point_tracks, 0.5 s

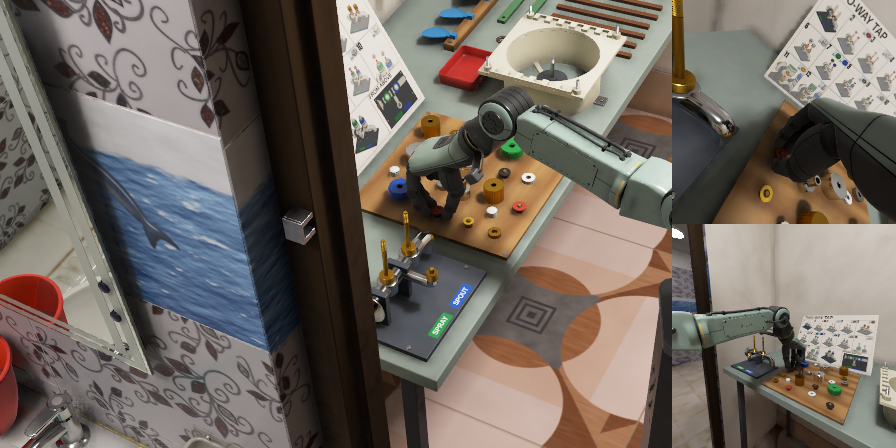R 175 -29 1943, 11 72 69, -86 -28 43, 16, tips 19 37 149, 31 72 150, 8 73 150, -13 49 75. Camera 1347, -10 -72 -68
0: (432.6, 153.3, 1.861)
1: (445.3, 209.0, 1.935)
2: (426.5, 203.2, 1.951)
3: (0.019, 0.037, 0.149)
4: (0.031, 0.072, 0.150)
5: (0.008, 0.073, 0.150)
6: (-0.013, 0.049, 0.075)

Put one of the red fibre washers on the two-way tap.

0: (427.6, 133.8, 1.808)
1: (436.7, 190.6, 1.885)
2: (425.4, 187.2, 1.894)
3: (0.019, 0.042, 0.148)
4: (0.031, 0.069, 0.149)
5: (0.008, 0.071, 0.150)
6: (-0.013, 0.050, 0.074)
